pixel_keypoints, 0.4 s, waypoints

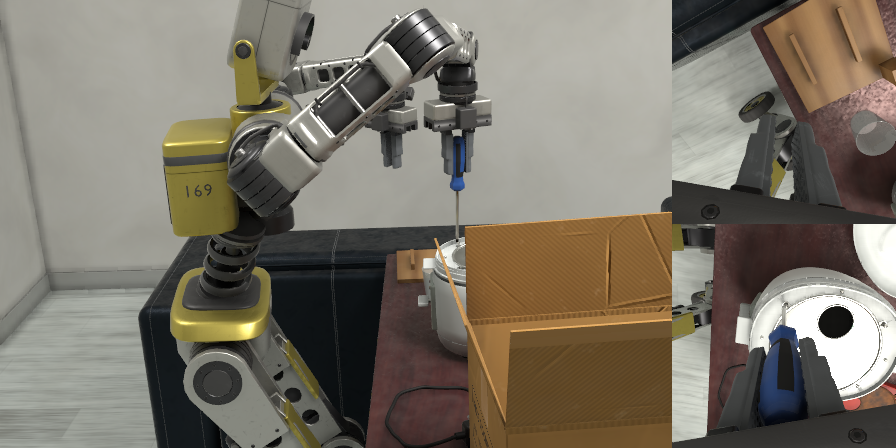R 218 -104 1739, 4 95 32, 95 -14 29, 24. L 122 -134 2087, 6 94 33, 71 19 -67, 15. Base. Camera 817, -7 -94 -33

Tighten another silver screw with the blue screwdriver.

R620312500616413500624409499 L553324500561407500549404500
